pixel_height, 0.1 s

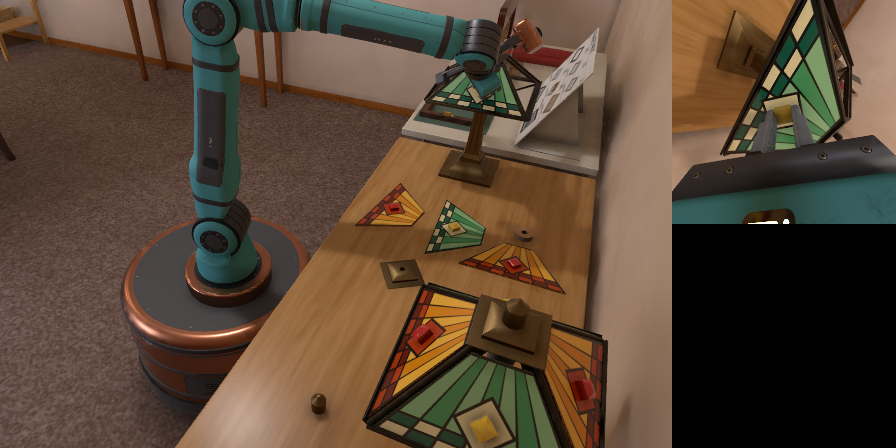R 361 517 1191, 29 71 65, -44 -50 74, 21. Base. Camera 809, 1 62 78, 100 -1 0

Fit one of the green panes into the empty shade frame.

R479089291500500500516 B500500500
